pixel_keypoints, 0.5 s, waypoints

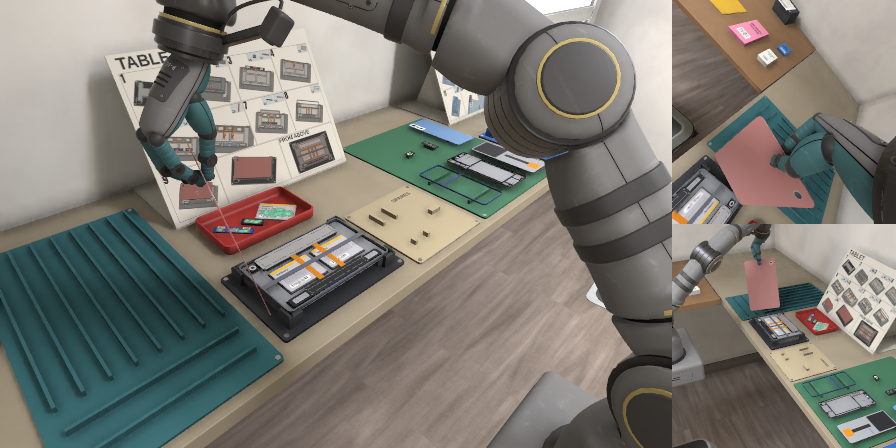R -139 -51 447, 17 68 72, -70 59 -39, 0, tips 13 34 104, 14 43 104, 3 41 105. Base. Camera 1303, 4 -82 -57

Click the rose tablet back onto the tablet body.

R372248592423391579407409574t501520490i503487493m501493496 B500500500
